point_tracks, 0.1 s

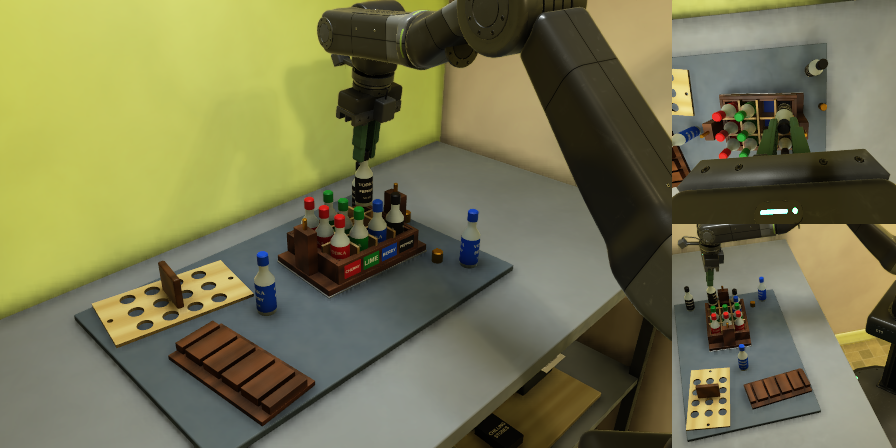R 50 -127 1135, -8 82 57, 73 -34 59, 16. Base. Camera 621, -2 -88 -48
0: (370.4, 87.3, 1.067)
1: (355.9, 154.0, 1.124)
2: (370.3, 148.3, 1.146)
base: (0.000, 0.000, 0.000)

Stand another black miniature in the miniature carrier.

0: (370.1, 104.5, 1.081)
1: (357.2, 168.9, 1.141)
2: (368.6, 164.2, 1.158)
